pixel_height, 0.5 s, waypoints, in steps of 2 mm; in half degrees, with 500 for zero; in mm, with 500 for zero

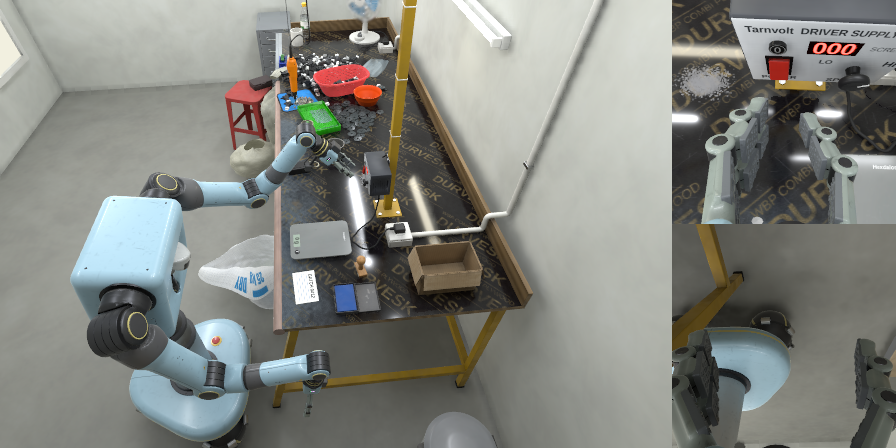R -123 1353 494, -24 97 -2, 10 0 -100, 104. L 39 941 1158, 67 74 7, 10 1 -99, 28. Camera 1871, -1 73 69, 100 1 0

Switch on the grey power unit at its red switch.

R304394259500500500500 L339170468500500500561
